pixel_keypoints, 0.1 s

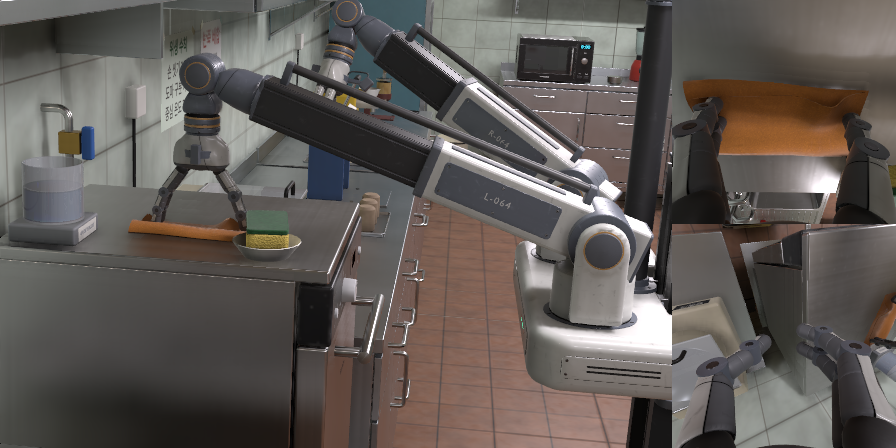R -36 -182 2071, -25 96 -8, -16 -12 -98, 28, tips 0 -23 146, 12 22 147, -12 22 147. L -227 -7 1745, -5 97 25, 99 9 -14, 126, tips 0 77 144, 12 -74 147, -12 -76 146. Camera 1632, 4 -97 -25

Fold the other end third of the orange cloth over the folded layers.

R496277500483366501479359499t500499500i500500500m500500500 L366384499t500500500i500500500m500502501
